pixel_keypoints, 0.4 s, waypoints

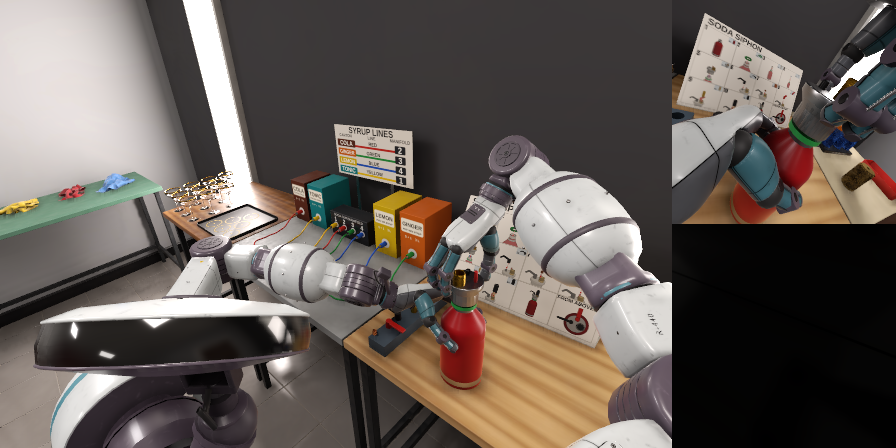R 264 115 745, 9 88 47, -94 23 -25, 78, tips 21 9 153, 30 107 155, 6 107 154. L 283 236 804, 62 67 -41, -75 35 -55, 84, tips 21 -6 153, 30 -109 155, 5 -112 155. Base. Camera 1577, -11 -90 -43

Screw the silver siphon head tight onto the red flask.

R631506500648571500605593496t500499500i500500500m499500500 L587597498615673504637642494t502469498i499520499m500513499 B500500500
